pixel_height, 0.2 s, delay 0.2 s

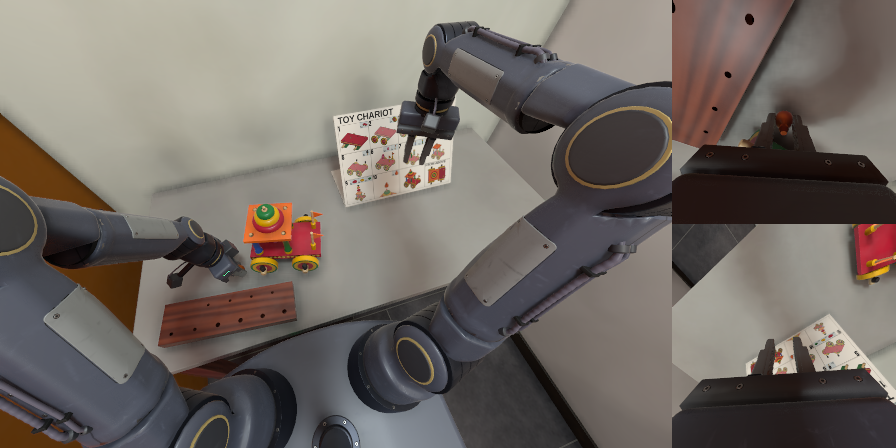R 184 397 463, 0 100 0, -98 0 21, 26. L -267 639 292, 18 97 16, -66 0 75, 24. Base. Camera 669, 0 82 57, 100 0 0

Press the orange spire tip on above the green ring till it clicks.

R414156272500500500500 L227252118500500500488 B500500500
